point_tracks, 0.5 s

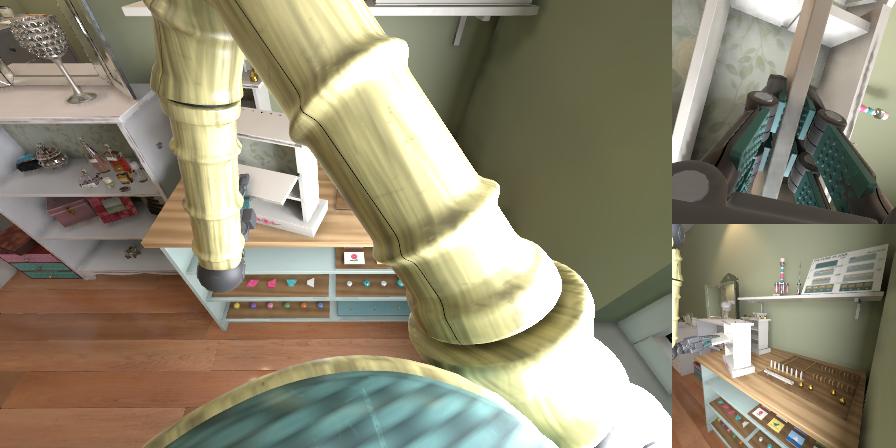R -235 -98 656, -7 -81 58, -6 -58 -81, 9. Base. Camera 614, 0 -69 -73
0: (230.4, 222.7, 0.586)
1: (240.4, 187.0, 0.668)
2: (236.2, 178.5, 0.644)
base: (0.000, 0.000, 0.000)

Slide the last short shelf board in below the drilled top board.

0: (231.9, 218.7, 0.595)
1: (241.4, 182.9, 0.674)
2: (238.6, 177.1, 0.658)
